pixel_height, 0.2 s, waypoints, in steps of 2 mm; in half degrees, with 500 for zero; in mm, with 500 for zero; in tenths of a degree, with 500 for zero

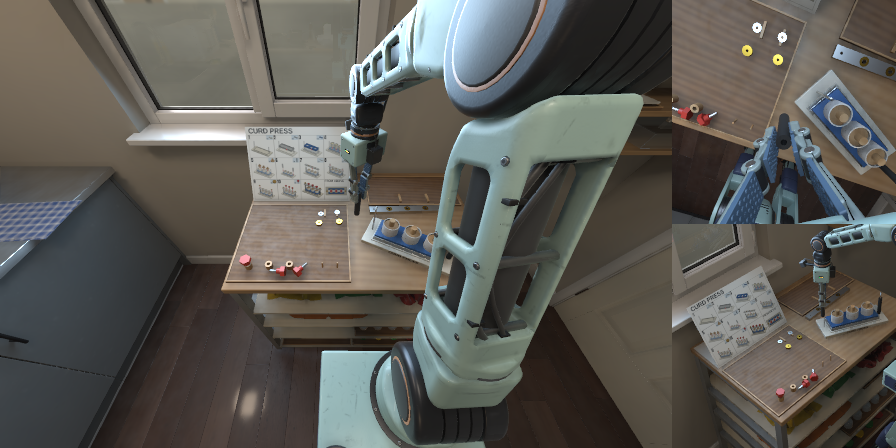R 65 431 488, 0 100 0, 81 0 58, 17. Base. Camera 1561, 0 76 65, 100 0 0

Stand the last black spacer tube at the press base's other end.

R378178570501500500492 B500500500
